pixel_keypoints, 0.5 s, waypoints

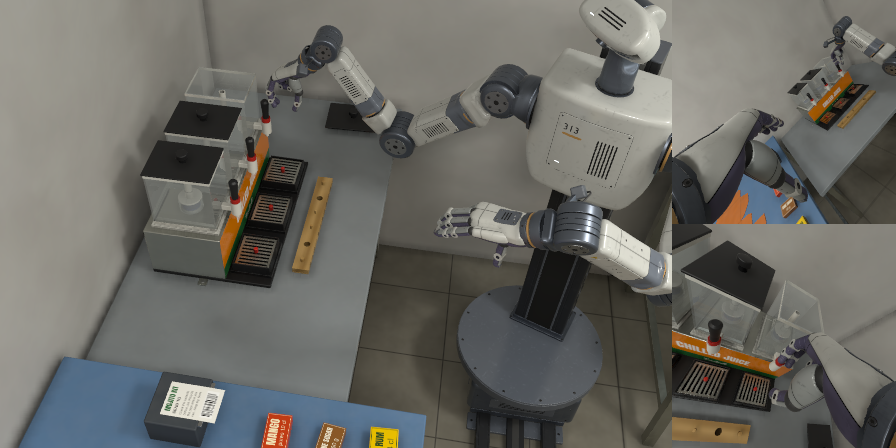R -134 -317 1962, -5 74 67, -92 -30 26, 41, tips 15 19 125, 24 75 125, 6 75 125, -10 40 66, -22 39 59. L 246 33 1347, -31 50 81, 80 60 -6, 96, tips 15 12 123, 21 -106 124, 4 -106 125, -13 -107 122, -28 -104 102. Base. Camera 1527, 1 -68 -73

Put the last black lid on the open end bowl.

R487262592490323585475313587t500500500i500500500m500500500r500500499l500500499 L666474500 B500500500
